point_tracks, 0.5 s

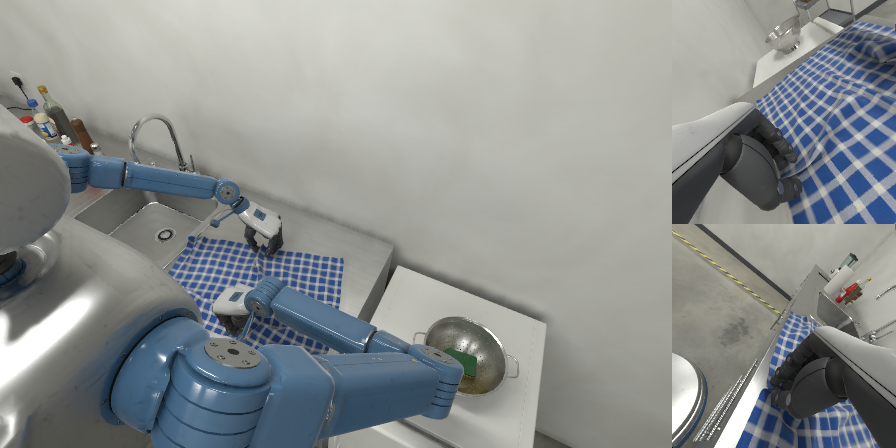R -307 320 1159, -5 68 73, -89 -36 27, 2, tips 20 46 177, 34 70 178, 9 70 179, -14 57 93, -31 56 84. L -253 99 1378, -2 70 72, -97 -18 14, 24, tips 22 -25 176, 34 -70 178, 9 -71 177, -14 -57 94, -30 -56 85. Camera 1149, 3 -69 -72
0: (229.5, 306.7, 1.071)
1: (238.4, 328.4, 1.156)
2: (232.5, 325.3, 1.162)
3: (0.020, 0.046, 0.177)
4: (0.034, 0.070, 0.178)
5: (0.009, 0.070, 0.179)
6: (-0.014, 0.057, 0.093)
7: (-0.031, 0.056, 0.084)
10: (262.4, 227.4, 1.292)
11: (260.5, 248.8, 1.381)
12: (271.8, 251.1, 1.374)
13: (0.022, -0.025, 0.176)
14: (0.034, -0.070, 0.178)
15: (0.009, -0.071, 0.177)
16: (-0.014, -0.057, 0.094)
17: (-0.030, -0.056, 0.085)

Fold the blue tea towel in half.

0: (230.2, 308.2, 1.076)
1: (238.3, 329.4, 1.161)
2: (233.0, 326.5, 1.166)
3: (0.025, 0.085, 0.164)
4: (0.029, 0.054, 0.172)
5: (0.007, 0.054, 0.169)
6: (-0.014, 0.057, 0.090)
7: (-0.030, 0.056, 0.081)
10: (261.9, 228.9, 1.297)
11: (263.5, 251.0, 1.384)
12: (268.7, 252.0, 1.381)
13: (0.024, -0.069, 0.166)
14: (0.028, -0.054, 0.172)
15: (0.007, -0.055, 0.170)
16: (-0.014, -0.057, 0.086)
17: (-0.029, -0.057, 0.078)
